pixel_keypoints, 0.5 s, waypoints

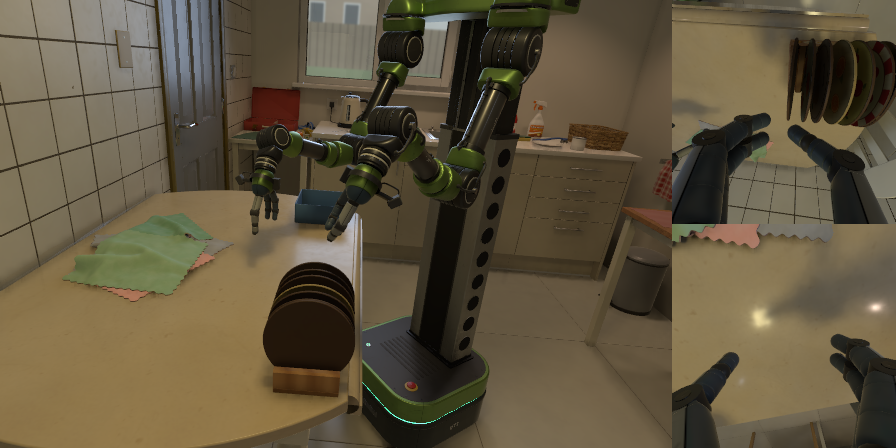R -207 -7 1182, -7 93 36, 23 -34 91, 101, tips 0 -59 146, 12 58 146, -12 59 147. L -4 15 822, -47 78 42, -11 42 -90, 19, tips 0 13 145, 12 -23 147, -12 -23 146. Base. Camera 1342, 6 -93 -36

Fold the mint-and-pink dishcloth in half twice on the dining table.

R427434502420504505435485498t500499500i500500500m500499500 L527434503496515499498500505t500500500i500499499m500500500 B520530457
